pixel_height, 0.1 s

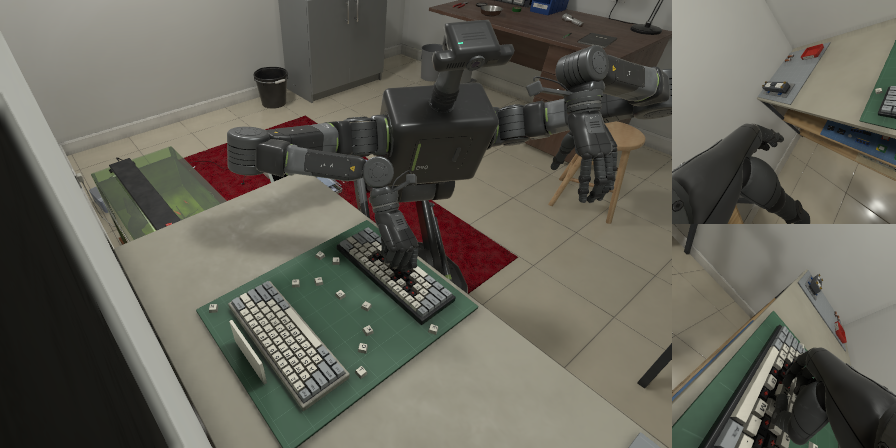R 123 714 677, -18 97 -14, 60 0 -80, 4, tips 18 33 106, 18 60 108, 7 43 69, -10 41 61, -21 40 55. L 480 510 724, 0 100 0, -13 0 99, 96, tips 15 12 123, 21 -106 124, 4 -106 125, -13 -107 122, -28 -104 102. Base. Camera 754, -1 65 76, 100 2 0

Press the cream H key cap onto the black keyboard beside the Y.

R393266037502499499496t500502499i501497498m500500500r500499501l500500500 L569179244 B500500500
